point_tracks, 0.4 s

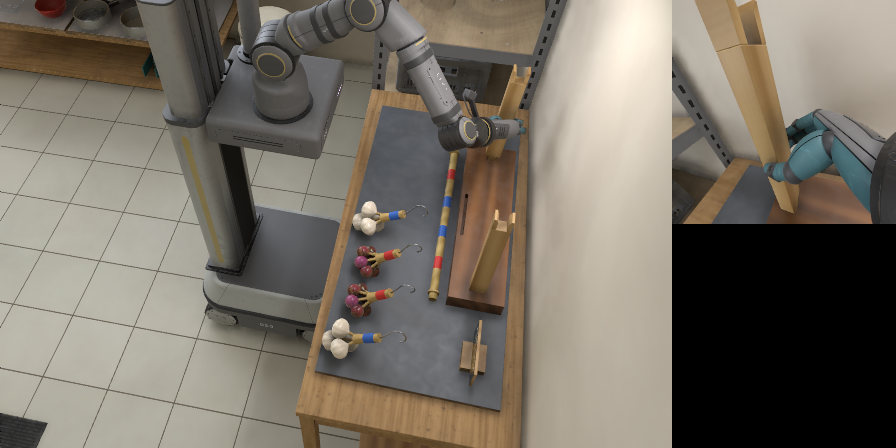R 394 -240 1429, 20 -33 92, 97 20 -14, 31, tips 13 18 104, 17 61 106, 3 61 105. Base. Camera 1219, 0 -57 -82
0: (506.9, 130.0, 1.318)
1: (492.8, 118.3, 1.432)
2: (514.6, 122.1, 1.425)
3: (0.013, 0.018, 0.104)
4: (0.017, 0.061, 0.106)
5: (0.003, 0.061, 0.105)
base: (0.000, 0.000, 0.000)

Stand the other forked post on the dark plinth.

0: (504.9, 132.4, 1.322)
1: (494.1, 120.9, 1.435)
2: (509.5, 123.5, 1.431)
3: (0.015, 0.038, 0.099)
4: (0.017, 0.046, 0.101)
5: (0.003, 0.055, 0.103)
